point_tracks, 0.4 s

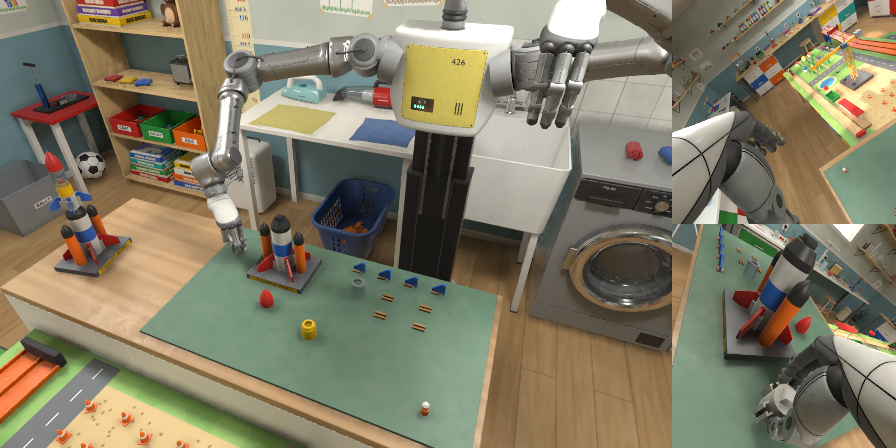R -295 53 1248, 2 80 59, 47 52 -71, 34, tips 14 25 134, 25 73 135, 7 77 135, -11 44 64. L 312 -185 640, 2 80 59, 39 -55 74, 104, tips 9 10 133, 25 -112 135, 6 -113 135, -11 -113 131. Base. Camera 830, -1 -81 -59
0: (228.7, 207.5, 1.176)
1: (232.7, 236.0, 1.267)
2: (238.3, 246.1, 1.228)
3: (0.014, 0.025, 0.134)
4: (0.025, 0.073, 0.135)
5: (0.007, 0.077, 0.135)
6: (-0.011, 0.044, 0.064)
10: (564.7, 14.2, 0.569)
11: (541.7, 88.1, 0.686)
12: (538.9, 115.8, 0.595)
13: (0.009, 0.010, 0.133)
14: (0.025, -0.112, 0.135)
15: (0.006, -0.113, 0.135)
16: (-0.011, -0.113, 0.131)
base: (0.000, 0.000, 0.000)

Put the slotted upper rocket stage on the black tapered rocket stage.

0: (225.9, 182.0, 1.124)
1: (232.6, 214.6, 1.211)
2: (233.4, 222.5, 1.180)
3: (0.014, 0.037, 0.131)
4: (0.025, 0.067, 0.134)
5: (0.007, 0.070, 0.133)
6: (-0.011, 0.045, 0.061)
10: (565.2, 13.8, 0.569)
11: (542.0, 87.8, 0.686)
12: (539.3, 115.4, 0.595)
